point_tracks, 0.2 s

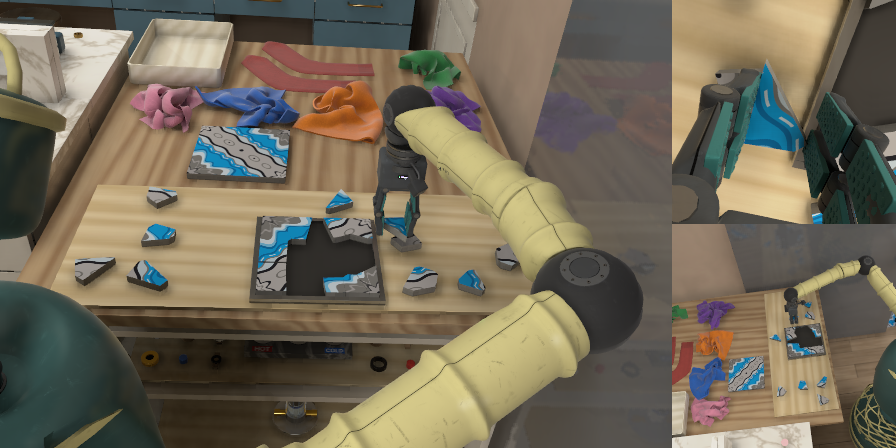R 110 -6 1216, -5 79 61, -100 -3 -4, 43. Base. Camera 1615, 6 -79 -60
0: (400.8, 166.1, 1.142)
1: (410.0, 220.2, 1.217)
2: (376.7, 219.1, 1.214)
base: (0.000, 0.000, 0.000)

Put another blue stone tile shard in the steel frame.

0: (383.7, 173.5, 1.120)
1: (391.1, 231.4, 1.187)
2: (362.6, 224.4, 1.198)
